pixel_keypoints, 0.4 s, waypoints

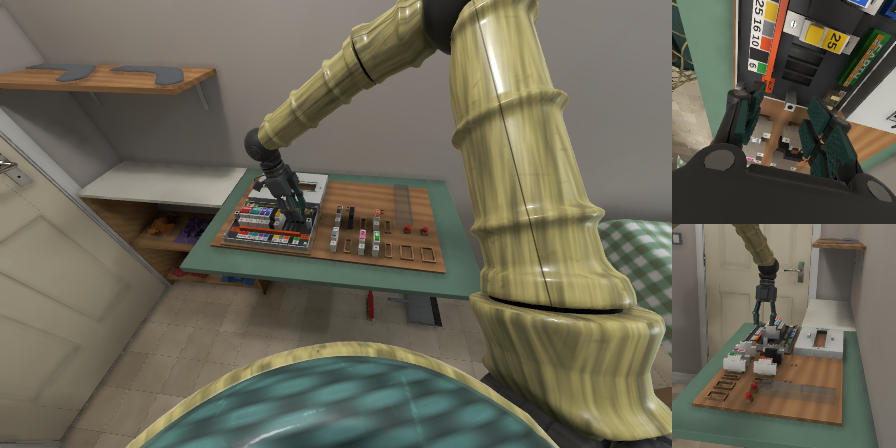R -132 -48 742, 27 69 67, 14 -72 68, 53. Base. Head -12 46. Camera 628, 0 -69 -72

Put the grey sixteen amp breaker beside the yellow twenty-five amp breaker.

R491452436501512435504483449 B500500500
